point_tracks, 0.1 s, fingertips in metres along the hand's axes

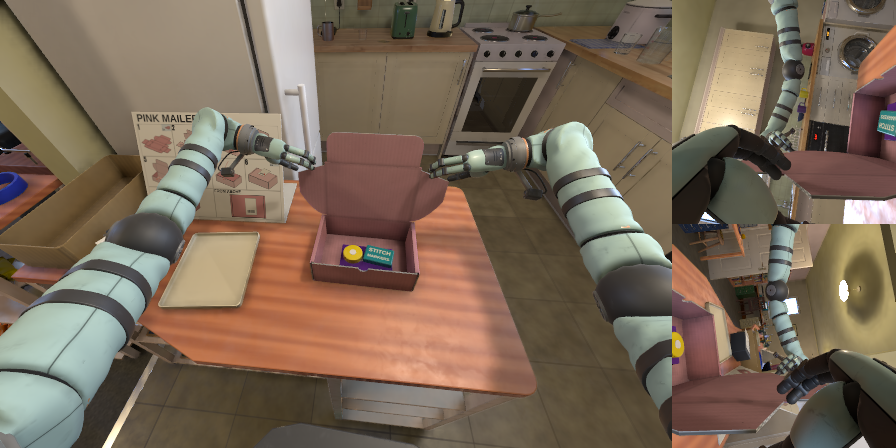R 236 -106 554, -55 16 82, -84 -7 -55, 53, tips 13 7 104, 18 72 105, 4 72 105. L -79 -136 592, 69 28 67, -68 -7 73, 52, tips 13 -7 104, 18 -72 105, 4 -72 105. Base. Head 9 38. Camera 1346, -2 -69 -73
0: (502.0, 153.7, 0.456)
1: (452.0, 177.5, 0.574)
2: (432.1, 171.9, 0.535)
3 thumb: (0.013, 0.007, 0.104)
4 index: (0.018, 0.072, 0.105)
5 middle: (0.004, 0.072, 0.105)
10: (255.1, 139.9, 0.512)
11: (292.7, 166.6, 0.619)
12: (310.6, 163.7, 0.566)
13 thumb: (0.013, -0.007, 0.104)
14 index: (0.018, -0.072, 0.105)
15 middle: (0.004, -0.072, 0.105)
base: (0.000, 0.000, 0.000)
head: (0.149, 0.663)

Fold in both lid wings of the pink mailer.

0: (492.2, 152.6, 0.458)
1: (445.1, 176.5, 0.577)
2: (424.3, 170.7, 0.538)
5 middle: (0.003, 0.071, 0.105)
10: (262.6, 139.3, 0.510)
11: (298.5, 166.3, 0.617)
12: (317.4, 163.2, 0.565)
14 index: (0.017, -0.072, 0.105)
15 middle: (0.004, -0.071, 0.105)
base: (0.000, 0.000, 0.001)
